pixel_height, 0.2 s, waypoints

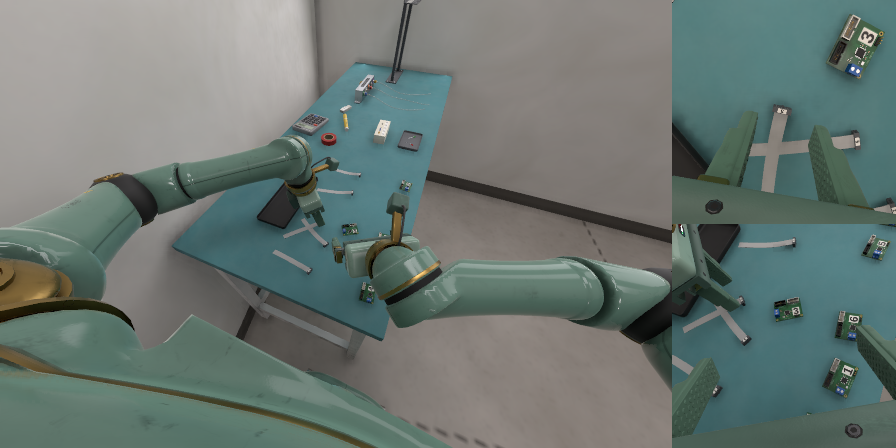R 59 378 245, -12 68 73, 99 0 16, 110. L -51 479 391, 20 98 8, 34 1 -94, 42. Camera 526, 0 80 60, 100 0 0

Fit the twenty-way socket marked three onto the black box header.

L317215044500500500500
